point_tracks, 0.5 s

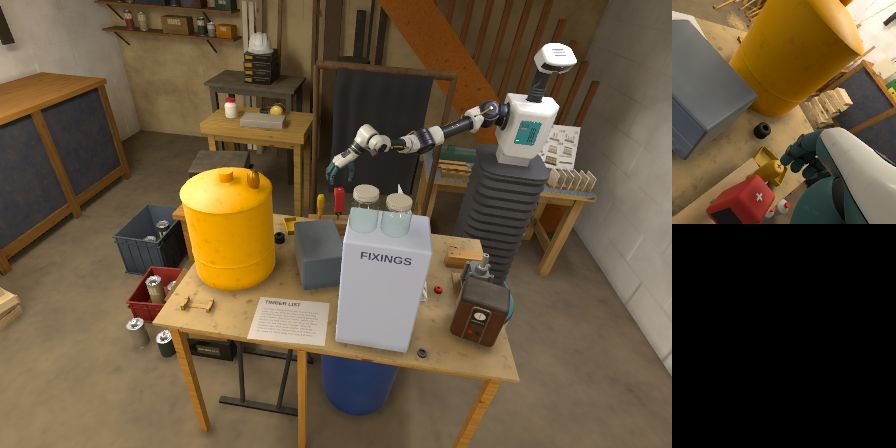R 21 -189 1611, -11 78 61, -91 17 -38, 71, tips 15 4 124, 21 89 125, 4 90 125, -13 90 122, -28 90 109. Base. Camera 1038, 5 -82 -57
0: (343.3, 154.5, 1.538)
1: (349.2, 178.1, 1.629)
2: (330.3, 180.6, 1.594)
3: (0.015, 0.004, 0.124)
4: (0.021, 0.089, 0.125)
5: (0.004, 0.090, 0.125)
6: (-0.013, 0.090, 0.122)
7: (-0.028, 0.090, 0.109)
base: (0.000, 0.000, 0.000)

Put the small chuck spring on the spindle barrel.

0: (343.3, 154.5, 1.538)
1: (349.1, 178.1, 1.629)
2: (330.4, 180.6, 1.594)
3: (0.015, -0.011, 0.123)
4: (0.015, 0.106, 0.124)
5: (0.006, 0.044, 0.081)
6: (-0.010, 0.039, 0.076)
7: (-0.020, 0.038, 0.087)
